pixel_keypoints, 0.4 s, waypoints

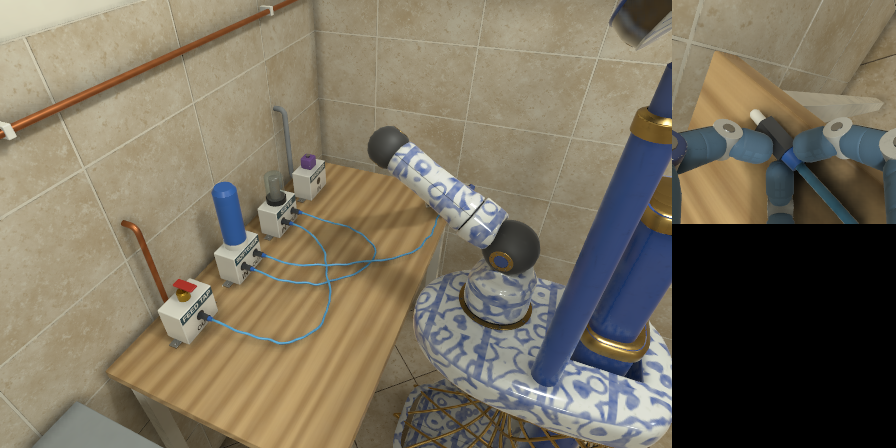R 373 -66 1501, 33 22 92, -35 93 -10, 14, tips 0 -17 131, 15 7 131, -12 4 132. Camera 907, -3 -78 -63

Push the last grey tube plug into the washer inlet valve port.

R607437476610447479608456480t500502499i495499497m505500497
